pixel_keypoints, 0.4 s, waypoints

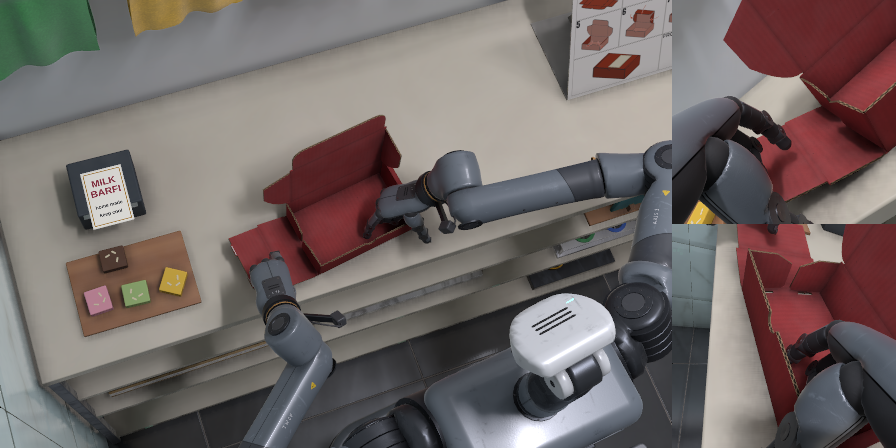R 114 17 1877, 3 56 83, -98 -16 14, 69, tips 17 -13 122, 28 100 125, 6 44 75, -13 40 67. L -112 109 1791, -12 16 98, 30 95 -11, 46, tips 17 -4 124, 27 -90 125, 6 -44 75, -13 -40 66. Base. Camera 1779, 6 -34 -94

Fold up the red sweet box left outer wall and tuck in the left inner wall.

R556467514579525510543518513t500500499i499490502m500500499r500500500 L439597506440618511421551500t500516499i501484498m500500500r500500500 B500500500
